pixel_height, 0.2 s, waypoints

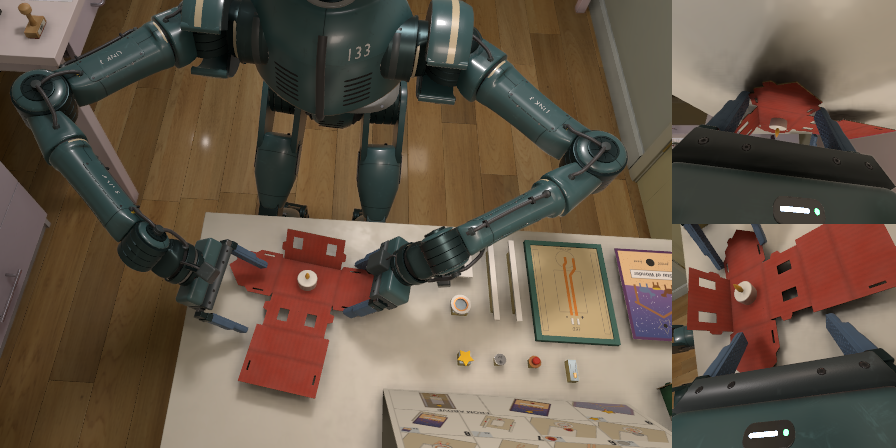R -128 909 349, 71 70 -11, -23 8 -97, 110. L 63 921 369, -60 80 2, -23 -14 -96, 91. Base. Camera 944, 2 88 48, 100 -3 0

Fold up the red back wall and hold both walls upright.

R249299026502500500500 L356286025496500502497 B500500500
